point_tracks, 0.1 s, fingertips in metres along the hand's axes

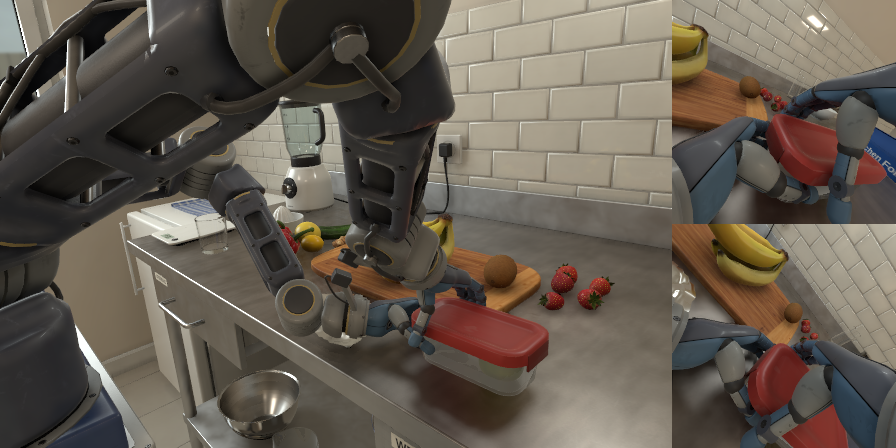R 150 139 643, 14 93 35, 73 -33 59, 81, tips 13 -22 96, 18 102 96, 3 99 100, -11 100 96. L 154 157 653, 71 35 -61, -70 25 -67, 71, tips 13 3 105, 18 -82 105, 3 -81 105, -11 -76 102. Camera 370, -8 -96 -27
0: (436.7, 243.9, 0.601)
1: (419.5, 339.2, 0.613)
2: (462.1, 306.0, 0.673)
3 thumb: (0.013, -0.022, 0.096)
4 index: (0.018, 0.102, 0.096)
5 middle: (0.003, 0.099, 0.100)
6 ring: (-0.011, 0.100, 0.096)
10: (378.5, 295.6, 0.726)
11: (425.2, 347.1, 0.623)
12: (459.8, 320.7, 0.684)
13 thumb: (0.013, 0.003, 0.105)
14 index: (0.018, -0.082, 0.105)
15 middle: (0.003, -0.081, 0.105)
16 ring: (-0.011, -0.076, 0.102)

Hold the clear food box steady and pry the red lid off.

0: (436.6, 244.9, 0.600)
1: (419.1, 340.3, 0.612)
2: (461.9, 307.1, 0.672)
3 thumb: (0.013, -0.018, 0.099)
4 index: (0.018, 0.096, 0.099)
5 middle: (0.003, 0.096, 0.101)
6 ring: (-0.011, 0.099, 0.096)
10: (378.5, 295.4, 0.727)
11: (428.2, 344.4, 0.628)
12: (457.1, 322.5, 0.680)
13 thumb: (0.015, -0.040, 0.099)
14 index: (0.017, -0.056, 0.105)
15 middle: (0.003, -0.067, 0.105)
16 ring: (-0.011, -0.070, 0.102)
